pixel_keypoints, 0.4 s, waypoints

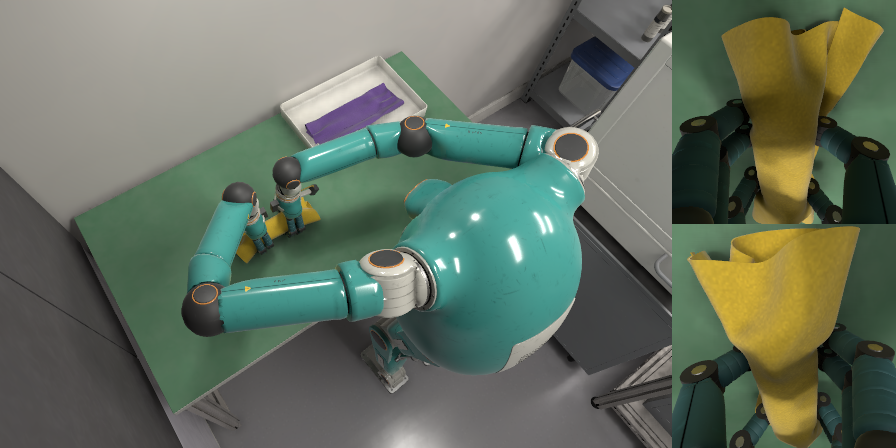R -129 -3 1324, -9 48 87, 52 77 -36, 25, tips 0 -20 144, 12 24 145, -12 21 146. L -198 39 1300, 6 41 91, -53 -76 38, 24, tips 0 22 145, 12 -20 146, -12 -17 146. Base. Camera 1201, 2 -45 -89

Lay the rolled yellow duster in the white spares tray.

R451462500448489499454504501t500499502i500502501m500497500 L414492500421513499427528501t500501501i500499500m500503500 B500500500
